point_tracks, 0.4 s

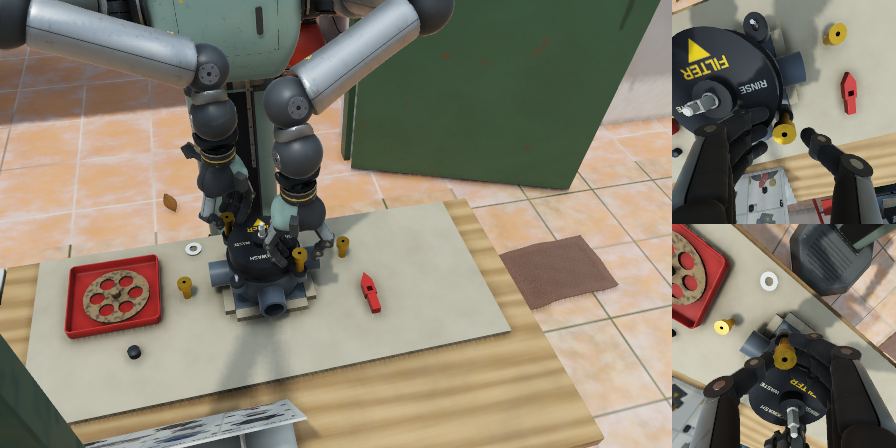R -211 -16 1061, -6 68 73, 56 -59 59, 21, tips 0 -19 145, 23 14 145, 0 20 147, -23 14 145. L -67 51 1006, -4 68 73, 99 11 -5, 38, tips 0 29 145, 23 -26 147, 0 -27 147, -23 -26 147. Base. Camera 930, 4 -68 -73
0: (219.3, 168.1, 0.973)
1: (218.1, 221.2, 1.049)
2: (232.6, 208.8, 1.073)
3: (0.000, -0.019, 0.145)
4: (0.023, 0.014, 0.145)
5: (0.000, 0.020, 0.147)
6: (-0.023, 0.014, 0.145)
10: (297.6, 204.6, 0.918)
11: (313.9, 252.4, 1.005)
12: (282.7, 249.0, 1.008)
13: (0.000, 0.029, 0.145)
14: (0.023, -0.026, 0.147)
15: (0.000, -0.027, 0.147)
16: (-0.023, -0.026, 0.147)
base: (0.000, 0.000, 0.000)

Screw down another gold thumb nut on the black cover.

0: (220.1, 167.7, 0.974)
1: (219.1, 214.5, 1.061)
2: (233.0, 214.8, 1.062)
3: (0.000, -0.015, 0.144)
4: (0.023, 0.016, 0.145)
5: (0.000, 0.015, 0.146)
6: (-0.023, 0.016, 0.146)
10: (297.4, 205.0, 0.919)
11: (309.1, 242.0, 1.022)
12: (287.3, 259.9, 0.992)
13: (0.000, 0.028, 0.145)
16: (-0.023, -0.027, 0.147)
